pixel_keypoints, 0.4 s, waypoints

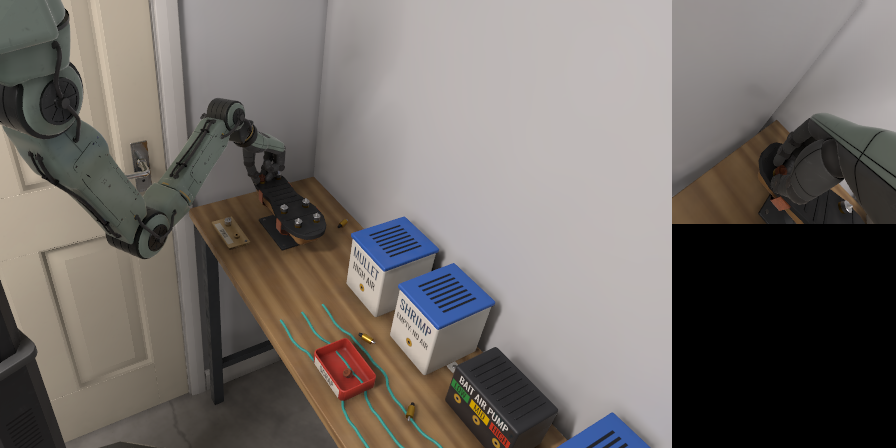R -199 -129 1582, -9 78 62, 70 -39 59, 12, tips 20 40 149, 31 71 150, 8 72 150, -13 49 80. Base. Camera 1014, 9 -78 -62

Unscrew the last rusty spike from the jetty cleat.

R425368501422430502428425499t501511497i499497499m500495498r500500496 B500500500
